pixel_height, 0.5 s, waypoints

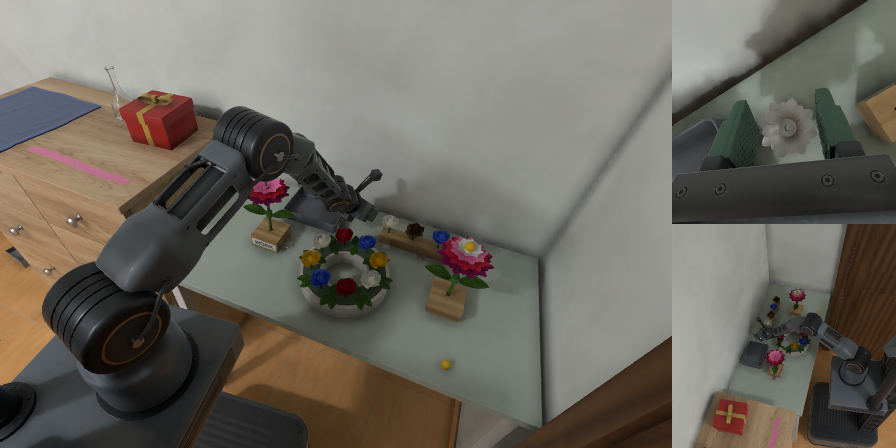R 118 671 768, 50 70 50, 70 0 -71, 52. Camera 720, 3 69 72, 100 -5 0

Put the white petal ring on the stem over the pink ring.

R335165220509508495497
